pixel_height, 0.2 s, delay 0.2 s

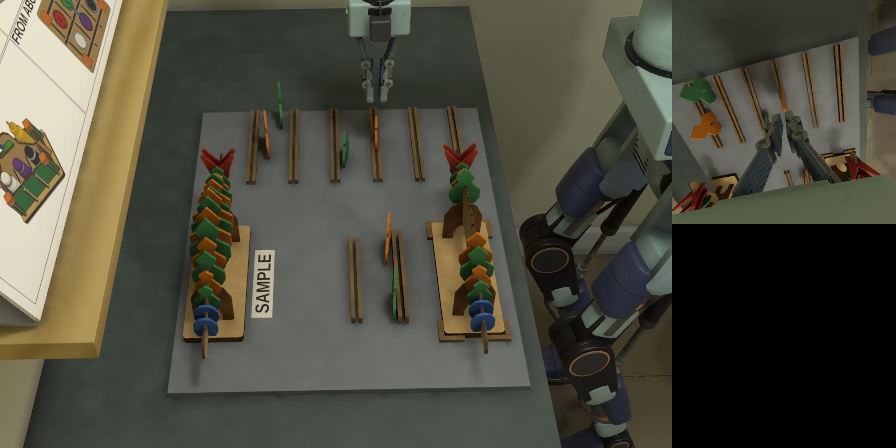R 59 956 1236, 1 100 0, 100 -1 5, 8. Base. Camera 1097, -1 72 70, 100 1 0

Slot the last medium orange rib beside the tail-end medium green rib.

R374090131500503501501
